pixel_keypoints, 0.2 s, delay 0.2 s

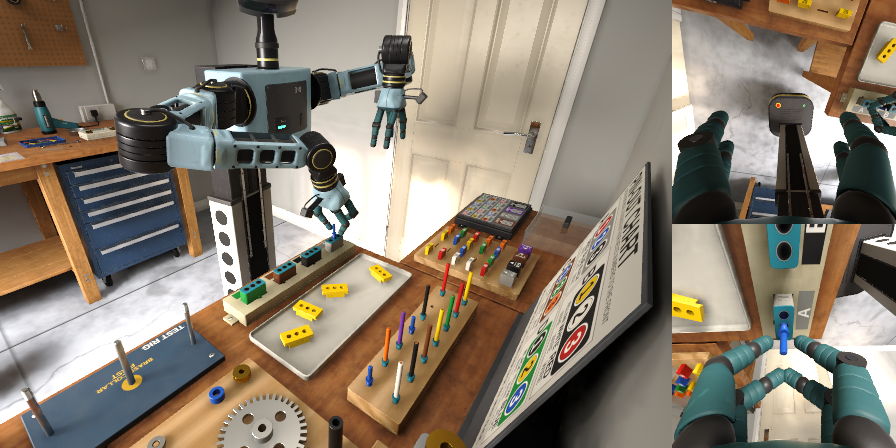R 8 -2 864, 23 67 71, -77 -32 55, 21, tips 19 -19 131, 19 18 131, -19 5 124, -19 -5 124. L 148 -240 960, -2 89 46, -48 39 -78, 112, tips 19 66 131, 19 -66 131, -19 -66 131, -19 66 131. Base. Camera 482, 2 -89 -46

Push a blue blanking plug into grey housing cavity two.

R489441489507497492496492488t500501500i500499500m500482487r500518487 L555303500 B500500500
